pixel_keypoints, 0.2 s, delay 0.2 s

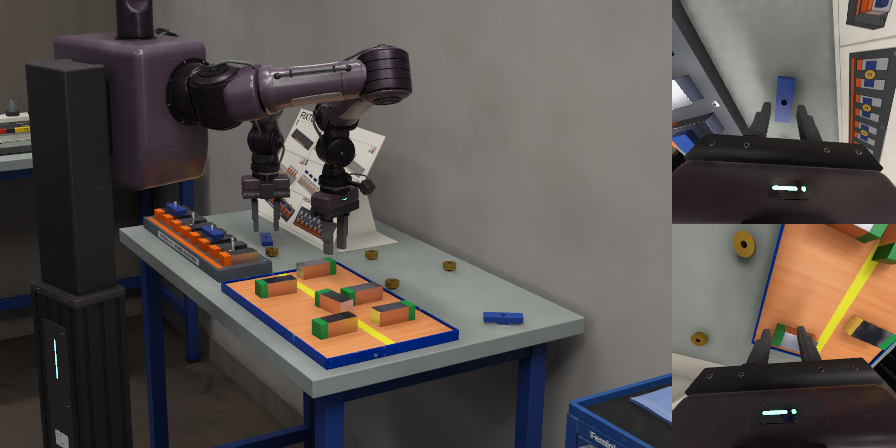R -2 46 2251, 0 96 29, -59 23 -77, 37. L -167 4 2536, -1 96 28, 99 -3 15, 37. Base. Camera 744, 0 -96 -28

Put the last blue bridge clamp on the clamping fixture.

R546468472551546473540557470 L429428500441500500418502500 B500500500
